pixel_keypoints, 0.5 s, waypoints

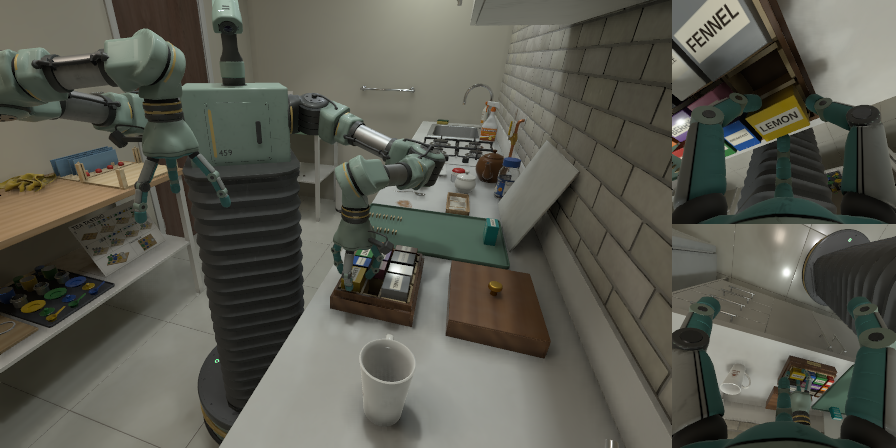R -293 -45 650, -1 90 44, 49 -38 79, 142, tips 0 -82 146, 71 41 146, -71 41 146. L 41 120 794, 0 89 45, -29 43 -85, 58, tips 0 36 146, 32 -19 146, -32 -19 146. Base. Camera 533, 1 -90 -44

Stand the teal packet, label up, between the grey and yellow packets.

R333368500308485504377446497t500500500i500500500m500500500 L524491493518572498525548490t500497500i497502500m504503500 B500500500
